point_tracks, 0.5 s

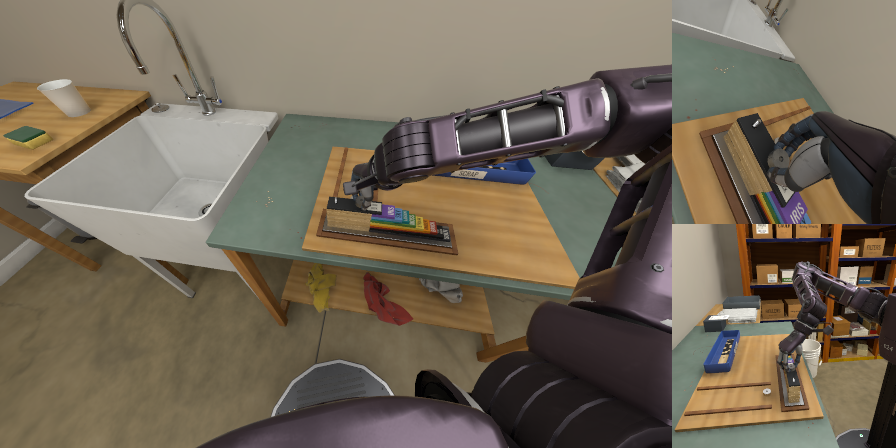R 55 -50 480, 0 63 78, -29 -75 60, 19, tips 12 24 104, 20 55 106, 5 56 105, -8 34 48, -18 34 44. Base. Camera 1305, 0 -62 -79
0: (366.9, 150.6, 0.387)
1: (364.1, 206.0, 0.469)
2: (357.7, 193.6, 0.492)
3: (0.012, 0.024, 0.104)
4: (0.020, 0.055, 0.106)
5: (0.005, 0.056, 0.105)
6: (-0.008, 0.034, 0.048)
7: (-0.018, 0.034, 0.044)
base: (0.000, 0.000, 0.000)

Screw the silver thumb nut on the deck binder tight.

0: (366.9, 150.6, 0.387)
1: (357.0, 202.4, 0.475)
2: (364.7, 197.1, 0.485)
3: (0.015, 0.036, 0.100)
4: (0.019, 0.048, 0.103)
5: (0.005, 0.050, 0.103)
6: (-0.009, 0.035, 0.047)
7: (-0.018, 0.035, 0.042)
